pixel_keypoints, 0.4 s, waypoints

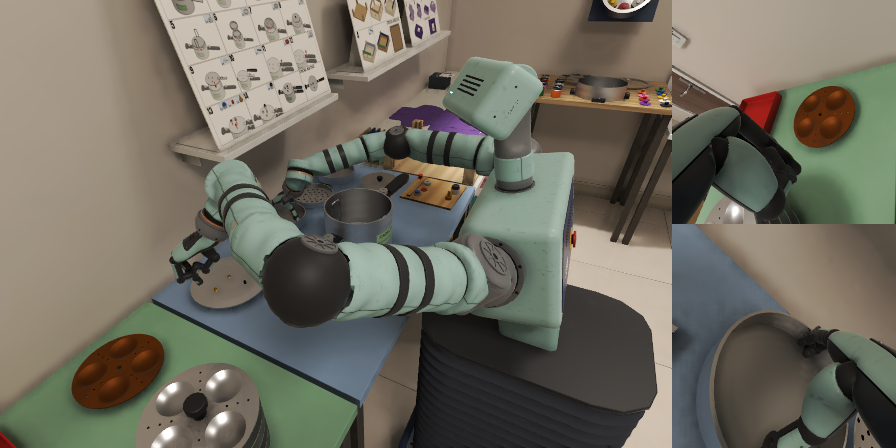R -162 -14 1236, 13 85 51, -77 -24 59, 81, tips 3 -12 99, 17 109 91, 3 105 93. L -250 104 707, 5 83 56, 94 -23 25, 0, tips 18 -37 68, 15 -40 104, 5 -37 63. Base. Camera 685, -5 -83 -56

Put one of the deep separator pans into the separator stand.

R441442499460498498438487499t513461462i502507495m501531473 L345503502t500500500i500499500m500500500 B500500500
